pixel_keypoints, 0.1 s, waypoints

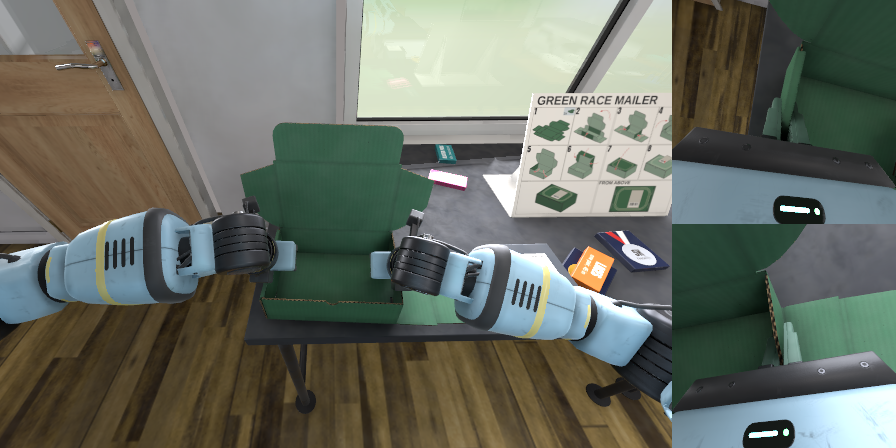R 120 91 594, 0 15 99, 100 1 0, 3. L -126 80 562, 0 25 97, 100 2 -1, 9. Base. Head 0 46. Camera 508, 0 -70 -72

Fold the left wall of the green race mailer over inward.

R565564518549565514556564514 L424543502446556501435556501 B500500500 E501500
